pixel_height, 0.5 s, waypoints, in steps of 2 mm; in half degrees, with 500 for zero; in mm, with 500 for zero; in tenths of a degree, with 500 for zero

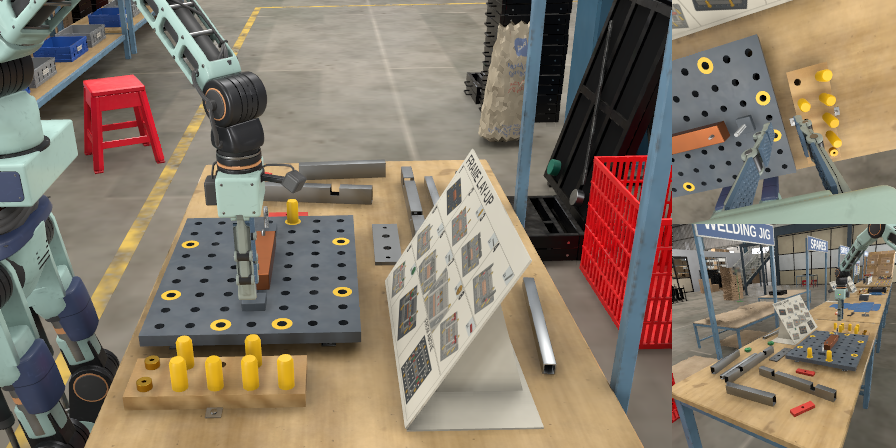R -144 555 1008, 0 100 1, 1 1 -100, 37. Base. Camera 1523, -1 42 91, 100 2 0

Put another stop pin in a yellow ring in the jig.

R250317463499500499500 B500500500
